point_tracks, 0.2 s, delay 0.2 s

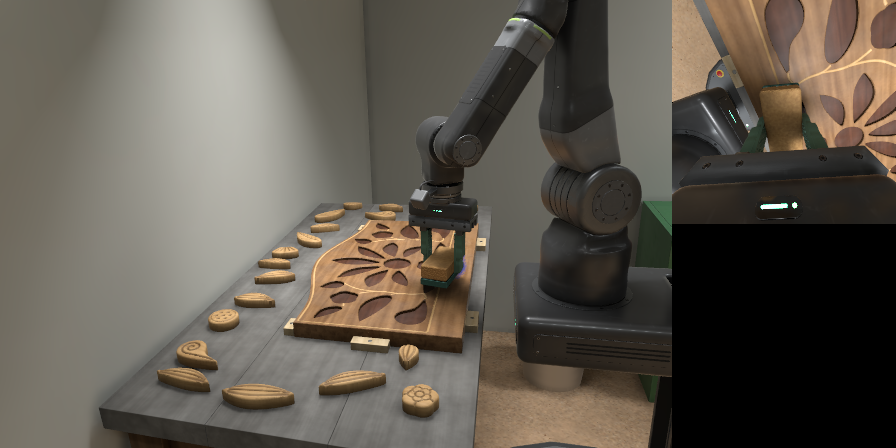R 193 71 960, 7 95 31, -87 -10 49, 46. Base. Camera 1259, -7 -95 -32
0: (441.7, 198.5, 0.923)
1: (459.8, 264.8, 0.944)
2: (424.5, 259.8, 0.977)
base: (0.000, 0.000, 0.000)

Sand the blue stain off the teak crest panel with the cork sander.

0: (457.5, 198.6, 0.952)
1: (472.4, 261.2, 0.982)
2: (441.6, 259.5, 0.998)
